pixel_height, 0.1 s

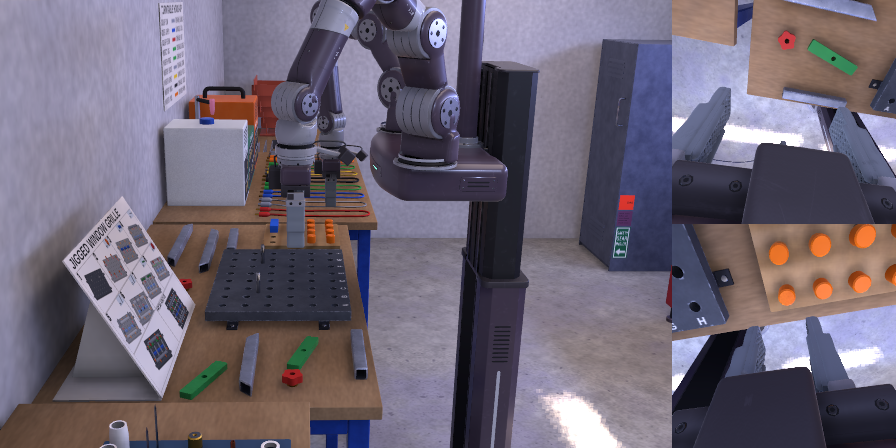R -7 545 2018, 1 100 -1, -4 1 100, 40. L -64 390 1237, 0 100 0, -4 0 100, 94. Base. Camera 692, 0 29 96, 100 -2 0

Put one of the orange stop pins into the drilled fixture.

R331215100501500500500 L295230301500500500500 B500500500
